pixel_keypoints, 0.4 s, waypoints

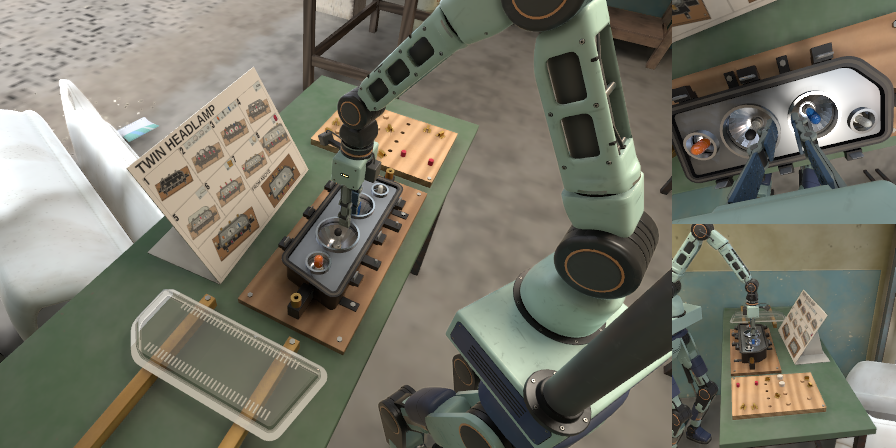R 29 -24 957, -6 67 74, 45 -65 62, 26. Base. Camera 765, 6 -67 -74

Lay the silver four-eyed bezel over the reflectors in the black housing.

R516426503508493505515477500
